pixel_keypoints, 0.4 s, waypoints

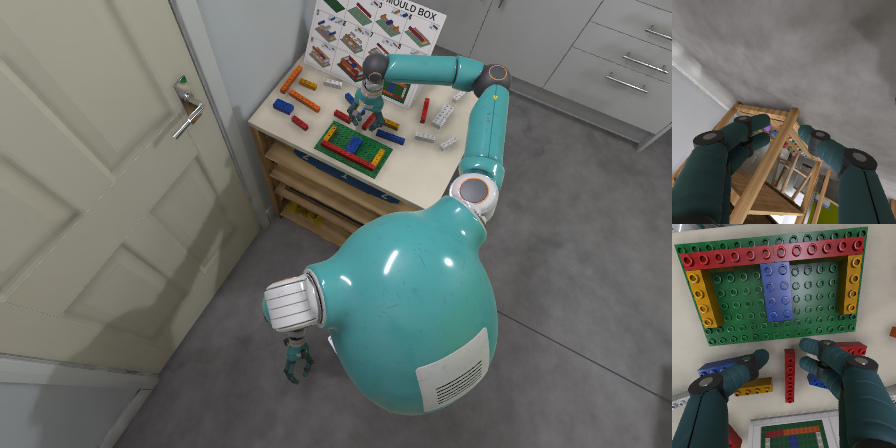R 91 -318 1242, -6 39 92, -84 -52 16, 33, tips 0 -25 145, 12 25 146, -12 25 146. L -136 576 1486, 4 95 31, 78 -22 59, 30, tips 0 24 146, 12 -23 147, -12 -23 147. Base. Camera 1828, 2 -40 -91

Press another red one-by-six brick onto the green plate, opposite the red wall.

R541291525545339520528325524t500499500i500500500m500500500 L461685500468721498459728502t500500499i500500500m500500500
